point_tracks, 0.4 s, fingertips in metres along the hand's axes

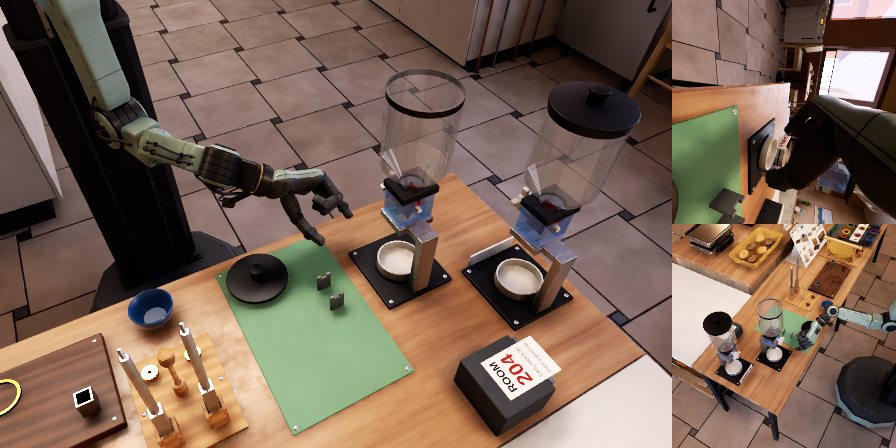R -10 3 1081, 63 77 10, 61 -57 55, 48, tips 19 13 149, 20 107 150, 8 52 89, -13 49 79. Camera 878, 0 -69 -73
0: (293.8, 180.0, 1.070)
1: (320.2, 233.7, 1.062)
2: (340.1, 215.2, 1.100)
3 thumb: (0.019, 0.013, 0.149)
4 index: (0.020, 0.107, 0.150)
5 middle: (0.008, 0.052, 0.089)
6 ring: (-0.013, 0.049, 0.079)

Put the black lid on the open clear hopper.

0: (245.5, 188.1, 1.022)
1: (277.5, 240.7, 1.026)
2: (292.5, 226.2, 1.054)
3 thumb: (0.019, 0.023, 0.149)
4 index: (0.020, 0.090, 0.150)
5 middle: (0.008, 0.053, 0.089)
6 ring: (-0.013, 0.049, 0.080)
